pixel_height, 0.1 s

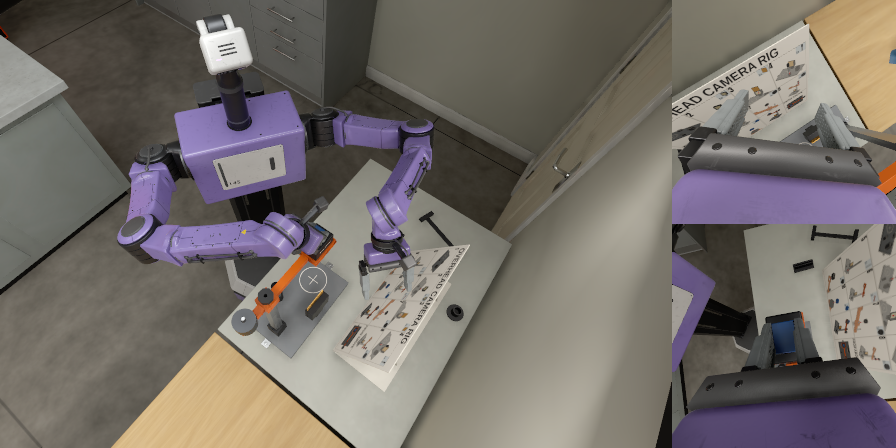R -3 802 408, 36 81 46, 80 -1 -60, 29. L 165 823 274, 11 84 -52, -98 1 -20, 94. Base. Camera 1166, 5 88 47, 100 -5 0

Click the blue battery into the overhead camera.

R316234352500500501471 L386288342500500500500 B500500500
